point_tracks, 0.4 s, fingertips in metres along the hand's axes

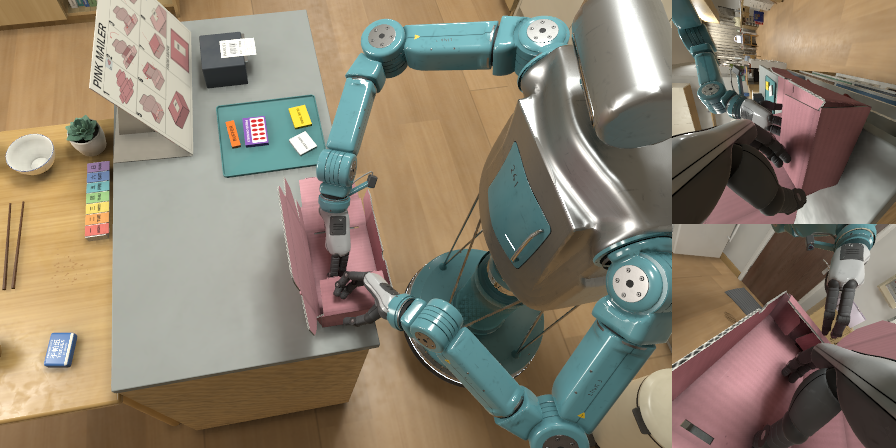R -6 69 1164, -17 45 88, 9 89 -44, 80, tips 15 -1 124, 21 94 125, 4 94 125. L 20 163 1032, -71 43 56, 19 88 -43, 40, tips 15 -19 124, 20 -71 125, 4 -76 126. Base. Camera 1907, 4 -45 -89
0: (341.9, 230.2, 1.059)
1: (330.4, 233.7, 1.186)
2: (334.4, 274.6, 1.142)
3 thumb: (0.015, -0.001, 0.124)
4 index: (0.021, 0.094, 0.125)
5 middle: (0.004, 0.094, 0.125)
10: (391.8, 283.4, 0.964)
11: (348.1, 319.9, 1.018)
12: (342.2, 291.0, 1.045)
13 thumb: (0.015, -0.019, 0.124)
14 index: (0.020, -0.071, 0.125)
15 middle: (0.004, -0.076, 0.126)
base: (0.000, 0.000, 0.000)

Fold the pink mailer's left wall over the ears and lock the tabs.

0: (342.9, 233.6, 1.071)
1: (331.5, 234.5, 1.198)
2: (335.9, 274.9, 1.159)
4 index: (0.024, 0.090, 0.127)
10: (389.2, 282.3, 0.980)
11: (346.2, 319.4, 1.032)
12: (339.9, 288.8, 1.060)
14 index: (0.022, -0.082, 0.125)
